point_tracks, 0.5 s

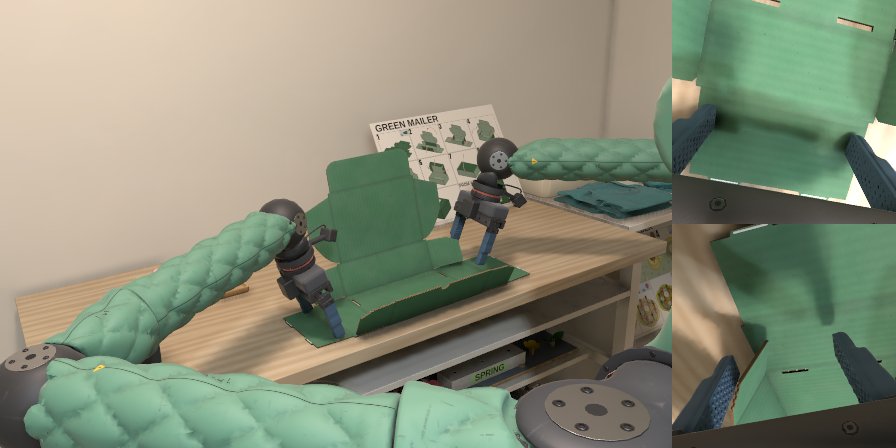R 283 58 1386, -26 93 25, 50 35 -79, 80. L -27 174 1187, 32 83 45, 51 26 -82, 110. Base. Camera 566, -5 -94 -33
0: (483.6, 197.7, 1.356)
1: (450.9, 241.2, 1.426)
2: (481.5, 259.1, 1.347)
10: (298.1, 264.8, 1.132)
11: (338.4, 330.7, 1.133)
12: (304.2, 304.2, 1.240)
base: (0.000, 0.000, 0.000)

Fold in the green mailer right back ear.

0: (474.6, 200.2, 1.282)
1: (443.7, 243.4, 1.364)
2: (475.1, 264.9, 1.288)
10: (299.9, 272.2, 1.137)
11: (339.8, 338.0, 1.137)
12: (306.2, 310.7, 1.245)
